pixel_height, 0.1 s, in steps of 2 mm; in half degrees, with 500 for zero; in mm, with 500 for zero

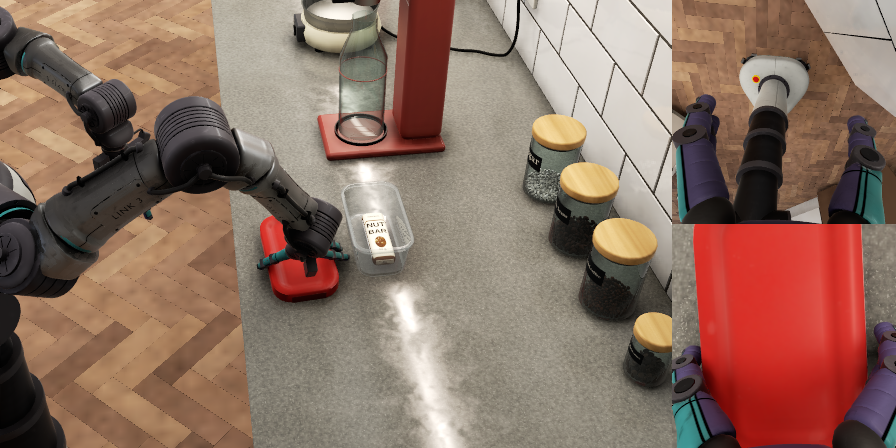R -42 887 954, -13 84 53, 97 0 23, 83, tips 0 -59 90, 8 59 90, -8 67 86. L -314 851 1046, 0 100 0, 81 0 -59, 83, tips 0 50 96, 8 -49 97, -8 -49 97. Camera 1813, 1 65 76, 100 -1 0

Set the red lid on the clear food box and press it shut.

R299259464500500500500t500506504i500495503m500499500 L124200481
